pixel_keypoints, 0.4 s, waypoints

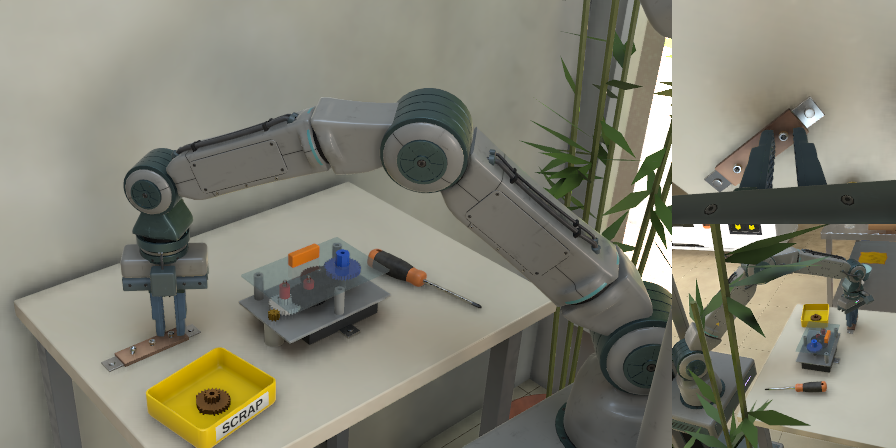R -231 141 1249, -2 87 49, 100 -2 8, 16. Camera 1617, 2 -87 -49

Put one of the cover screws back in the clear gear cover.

R328542501327653501342652500
